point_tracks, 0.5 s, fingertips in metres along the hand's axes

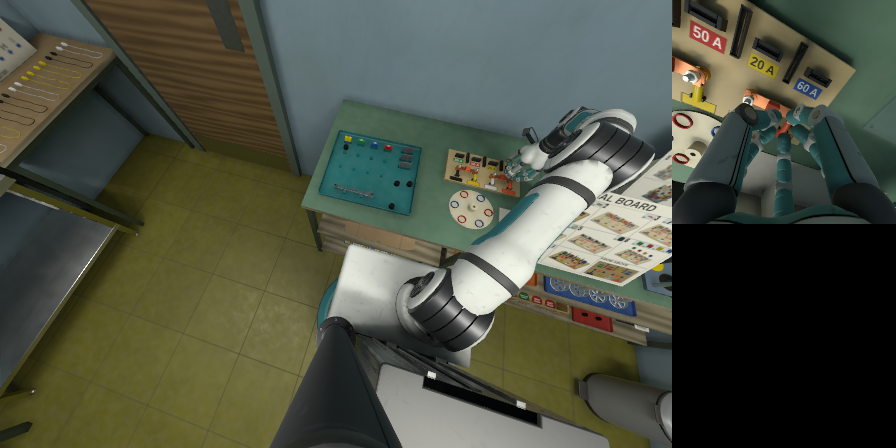R 699 -199 878, 0 36 93, 72 65 -25, 20, tips 0 -18 146, 17 -6 147, 11 15 147, -10 15 147, -17 -5 147. Base. Camera 818, 0 -36 -93
0: (539.2, 152.2, 0.767)
1: (508.6, 169.2, 0.884)
2: (518.0, 175.3, 0.873)
3 thumb: (0.000, -0.018, 0.146)
4 index: (0.017, -0.006, 0.147)
5 middle: (0.011, 0.015, 0.147)
6 ring: (-0.010, 0.015, 0.147)
7 little: (-0.017, -0.005, 0.147)
base: (0.000, 0.000, 0.000)

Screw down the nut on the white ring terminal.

0: (536.1, 151.1, 0.767)
1: (505.8, 172.3, 0.877)
2: (515.3, 170.4, 0.880)
3 thumb: (0.000, -0.019, 0.147)
